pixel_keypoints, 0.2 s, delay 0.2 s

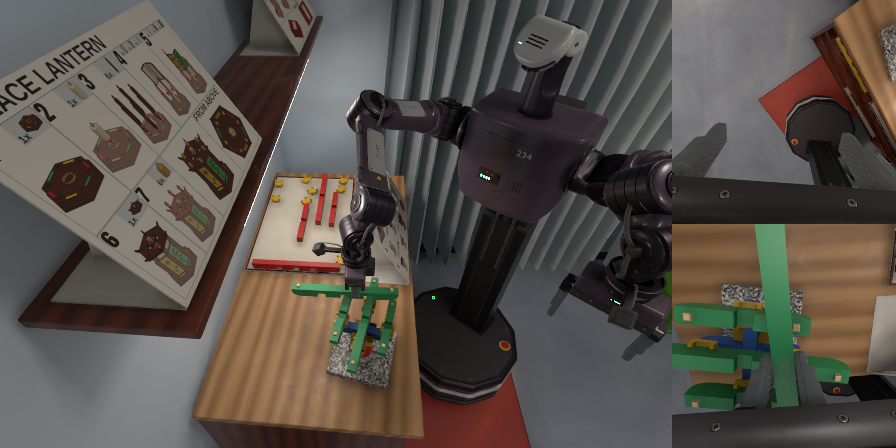R 51 169 931, 4 72 69, 8 -70 71, 19. L 434 180 620, 3 72 69, -71 -47 52, 110. Base. Camera 1806, -3 -72 -69

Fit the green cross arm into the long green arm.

R539580453536630464538619449 L787592500712622500794692500 B500500500
